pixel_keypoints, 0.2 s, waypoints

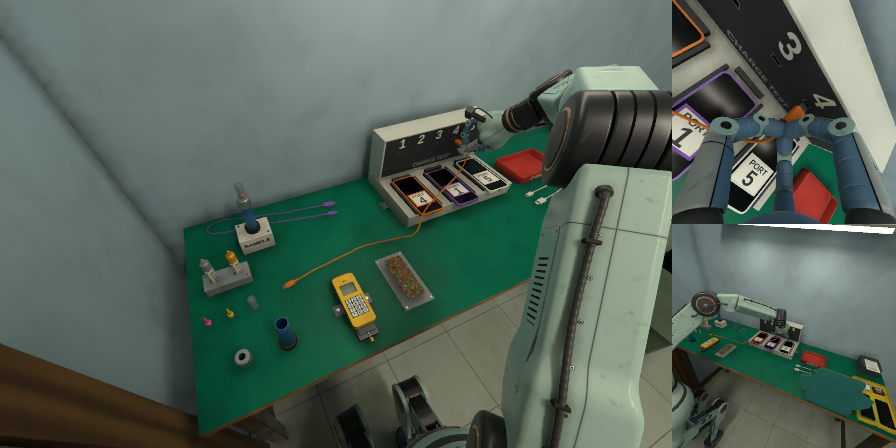R 365 -223 782, -30 12 95, 70 -65 30, 0, tips 0 -8 133, 5 4 131, -8 5 133. Base. Camera 558, 0 -67 -74

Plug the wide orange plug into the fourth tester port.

R661353504623385503626379503t500506496i495496496m507495494 B500500500
